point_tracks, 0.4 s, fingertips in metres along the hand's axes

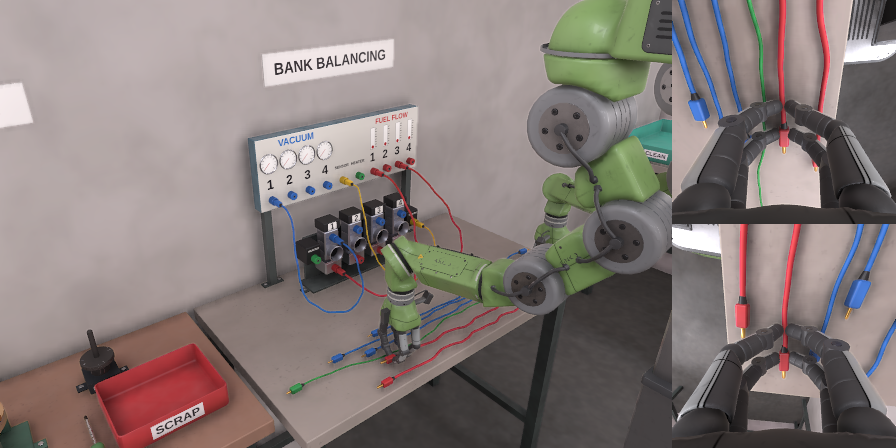R 618 133 1501, 3 90 43, -72 -28 63, 1, tips 18 -7 148, 18 9 148, -18 11 146, -18 -12 146. L 146 298 1189, 3 90 44, 51 36 -78, 1, tips 19 7 147, 18 -10 148, -18 -11 146, -18 12 146. Base. Camera 1590, -3 -90 -43
0: (552.4, 231.9, 1.449)
1: (549.7, 269.7, 1.494)
2: (542.6, 267.4, 1.508)
3 thumb: (0.018, -0.007, 0.148)
4 index: (0.018, 0.009, 0.148)
5 middle: (-0.018, 0.011, 0.146)
6 ring: (-0.018, -0.012, 0.146)
10: (399.2, 308.6, 1.136)
11: (400.5, 353.9, 1.180)
12: (395.0, 348.8, 1.197)
13 thumb: (0.019, 0.007, 0.147)
14 index: (0.018, -0.010, 0.148)
15 middle: (-0.018, -0.011, 0.146)
16 ring: (-0.018, 0.012, 0.146)
base: (0.000, 0.000, 0.000)

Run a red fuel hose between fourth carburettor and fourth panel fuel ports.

0: (535.1, 218.0, 1.483)
1: (533.1, 255.1, 1.530)
2: (526.2, 253.5, 1.540)
3 thumb: (0.018, 0.025, 0.128)
4 index: (0.018, -0.032, 0.118)
5 middle: (-0.018, -0.027, 0.122)
6 ring: (-0.018, 0.025, 0.122)
10: (379.4, 285.7, 1.175)
11: (380.6, 330.4, 1.219)
12: (377.1, 325.5, 1.236)
13 thumb: (0.019, -0.022, 0.129)
14 index: (0.018, 0.031, 0.118)
15 middle: (-0.018, 0.027, 0.121)
16 ring: (-0.018, -0.025, 0.121)
